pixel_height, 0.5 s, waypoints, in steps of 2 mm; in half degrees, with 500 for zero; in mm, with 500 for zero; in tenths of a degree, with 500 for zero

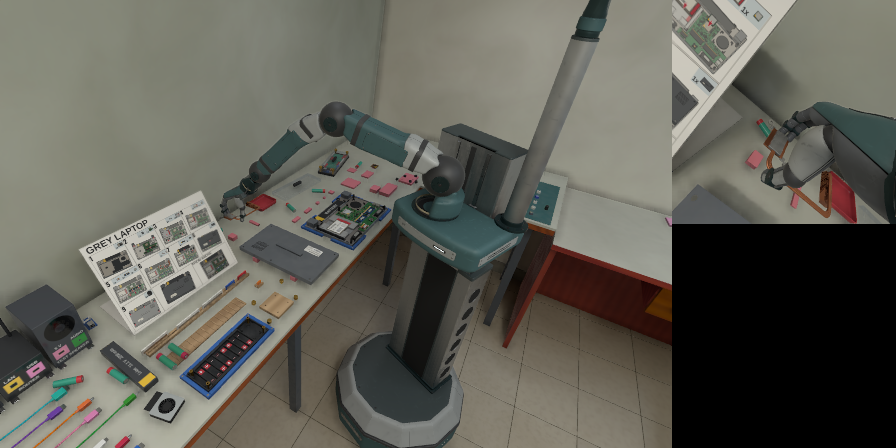R -341 824 1173, -4 100 -8, -88 0 48, 57, tips 15 10 124, 24 83 125, 6 82 125. Base. Camera 1737, 3 58 81, 100 -5 0

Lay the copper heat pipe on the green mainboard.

R233215457500500500486t501523497i499489499m500488498 B438501489
